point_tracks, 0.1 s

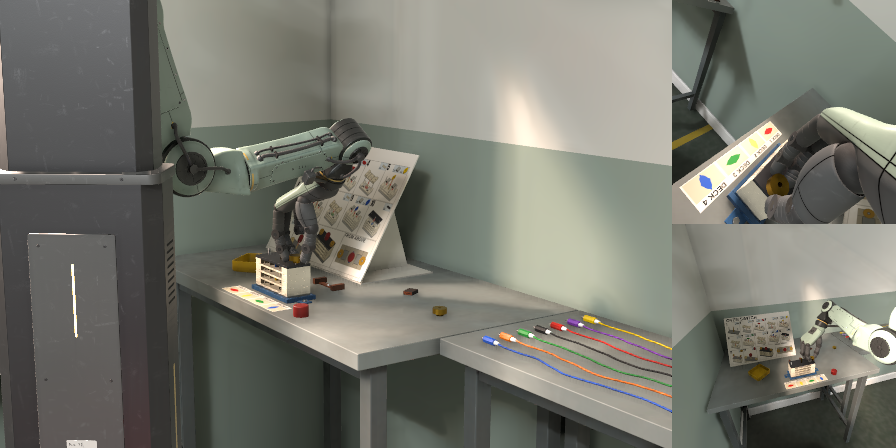R -78 58 2108, 1 98 19, -73 -13 67, 21, tips 20 34 149, 31 75 151, 8 72 150, -13 48 80. Base. Camera 545, 0 -98 -19
0: (295.1, 192.6, 2.085)
1: (303.2, 253.6, 2.094)
2: (288.8, 250.7, 2.121)
3: (0.020, 0.034, 0.149)
4: (0.031, 0.075, 0.151)
5: (0.008, 0.072, 0.150)
6: (-0.013, 0.048, 0.080)
base: (0.000, 0.000, 0.000)

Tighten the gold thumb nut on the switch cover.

0: (294.8, 192.6, 2.084)
1: (299.3, 253.3, 2.097)
2: (291.8, 251.4, 2.115)
3: (0.020, 0.042, 0.148)
4: (0.031, 0.070, 0.149)
5: (0.008, 0.073, 0.149)
6: (-0.013, 0.049, 0.076)
